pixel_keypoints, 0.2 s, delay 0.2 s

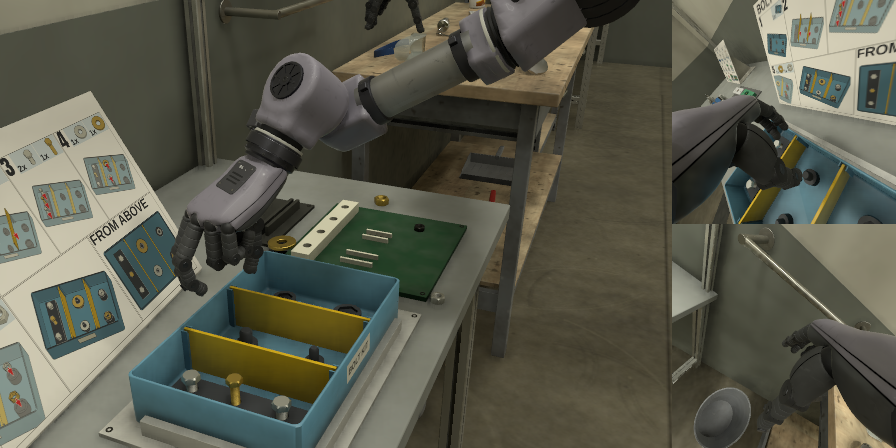R 130 -439 1527, 0 90 44, -92 -17 35, 96, tips 15 -12 123, 26 105 124, 5 106 125, -16 106 122, -40 102 103. L -129 55 794, -2 91 42, 78 -24 58, 58, tips 15 -12 124, 24 -89 125, 5 -82 125, -11 -40 66, -27 -38 59. Base. Camera 513, 0 -90 -44

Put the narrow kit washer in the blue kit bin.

R560129500582206500533200500 L376369638405494615356505647t500495500i499512500m500505500r500500500l500500500 B500500500
